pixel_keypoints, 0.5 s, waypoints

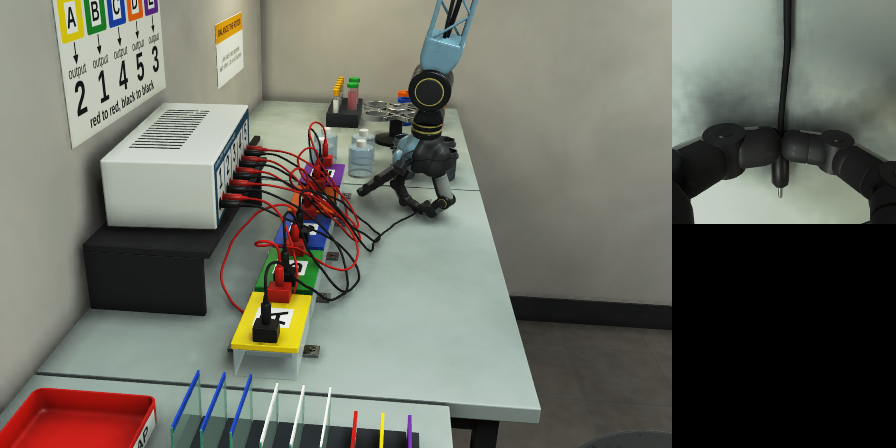R 173 -28 1463, -3 86 52, -77 -35 53, 0, tips 0 -14 156, 30 126 156, 0 8 158, -30 126 155. Base. Camera 550, 2 -92 -39

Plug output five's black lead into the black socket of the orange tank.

R587364475581446476572439478t500516490i500500500m500474482r500500500 B500500500
